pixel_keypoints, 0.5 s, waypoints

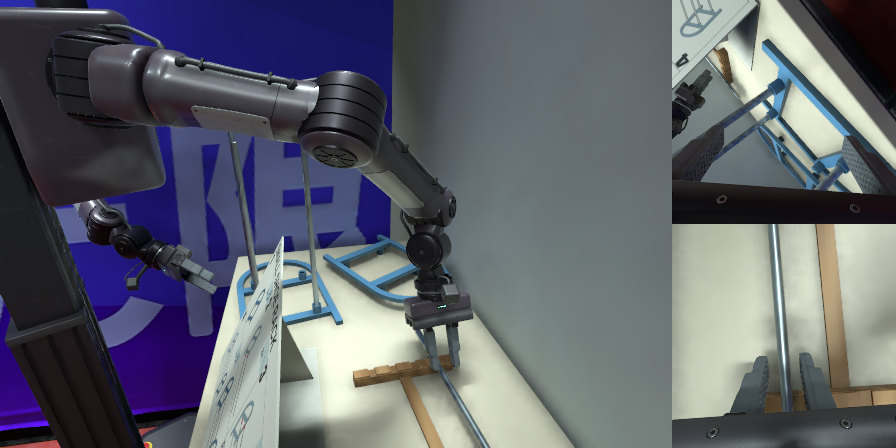R 198 249 680, 15 99 4, -98 15 -13, 28. L -306 142 901, 88 48 2, -23 40 89, 110. Base. Camera 579, -5 -91 -40

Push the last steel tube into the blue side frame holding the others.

R598633529 L330551500 B500500500
